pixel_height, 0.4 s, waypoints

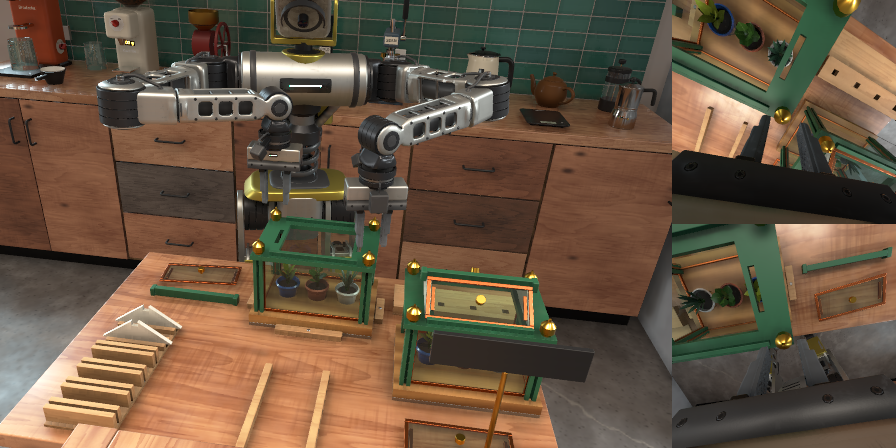R -110 512 1111, 0 100 0, -100 0 8, 35. L 92 512 935, 0 100 0, 99 0 11, 35. Base. Camera 735, 2 46 89, 100 -5 0

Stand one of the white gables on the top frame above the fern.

R259186258500480501500 L397210280500479500500 B500500500
